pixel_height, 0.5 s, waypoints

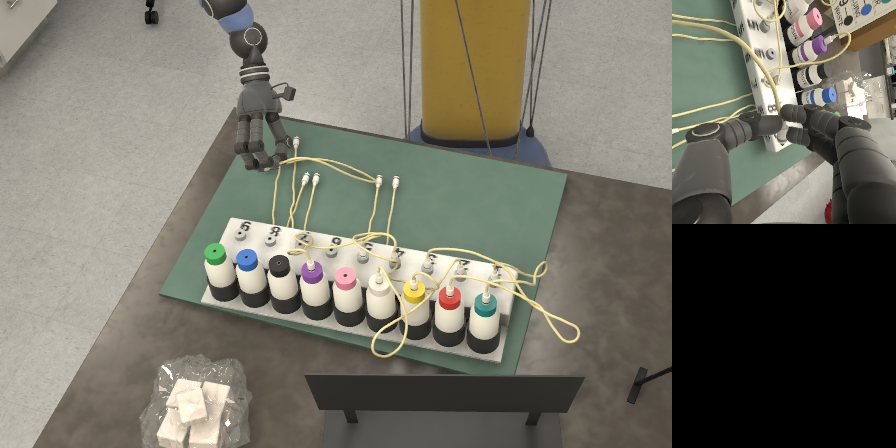R -246 1367 1295, 11 68 -73, -47 -61 -64, 0, tips 0 -14 157, 15 4 160, -15 13 160. Base. Camera 1548, -6 77 64, 100 8 0

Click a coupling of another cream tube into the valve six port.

R292184172472533454499t500513492i500489493m500487493 B500500500
